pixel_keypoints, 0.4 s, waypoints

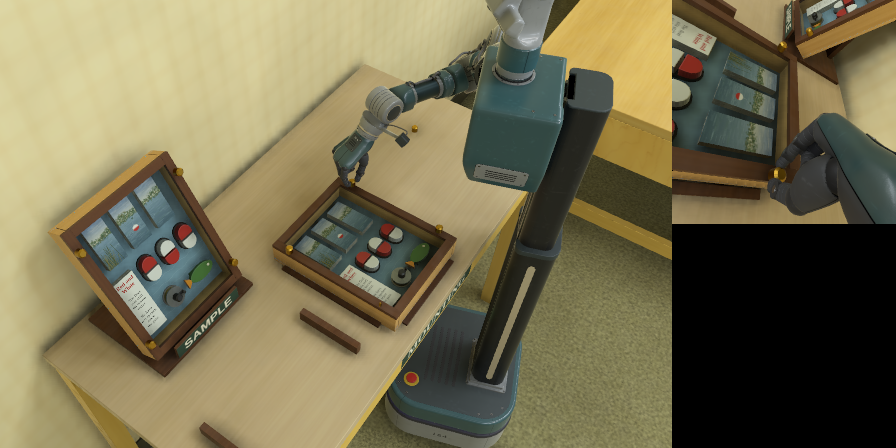R 41 -112 1698, 1 61 79, -83 45 -33, 6, tips 16 31 124, 16 58 125, 6 45 63, -10 42 56, -22 42 51. Base. Camera 1326, 0 -63 -77

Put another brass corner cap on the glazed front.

R515387502520431502510439501t500499500i500501500m500500500r499500500l500500501 B500500500
